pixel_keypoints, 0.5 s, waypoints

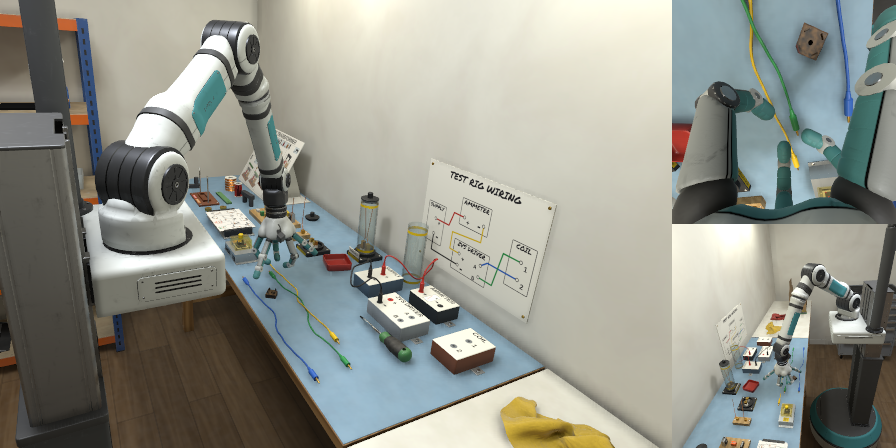R -167 118 1362, 0 95 31, -76 -20 62, 44, tips 0 -30 133, 113 -37 129, 17 24 133, -17 24 133, -113 -37 129. Base. Camera 665, 7 -93 -36

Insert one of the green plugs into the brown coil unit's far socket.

R440526514451588513434578516t500500500i500500500m500500500r500500500l500500500
